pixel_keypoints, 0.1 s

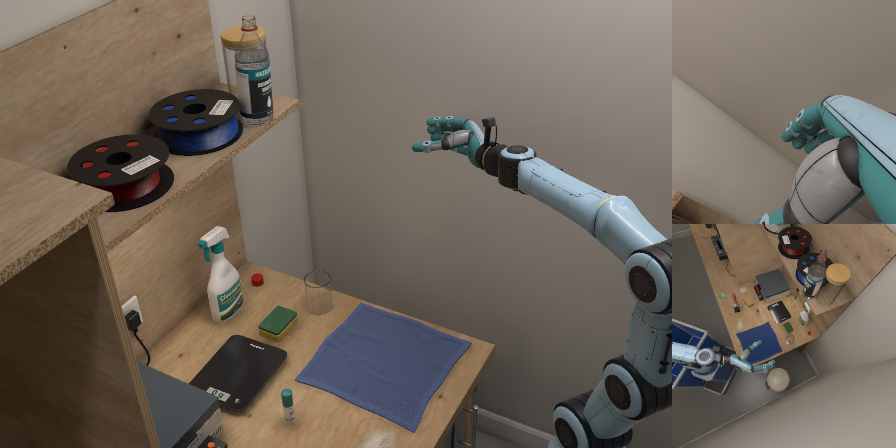R 209 -204 1830, -91 -3 41, 37 -52 77, 98, tips 18 -2 148, 25 114 149, 5 114 149, -15 114 145, -33 116 126. Camera 1400, -5 -82 -57

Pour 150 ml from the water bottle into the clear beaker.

R616356479556376482574337483t500499500i500500500m500501500r500500500l500501500
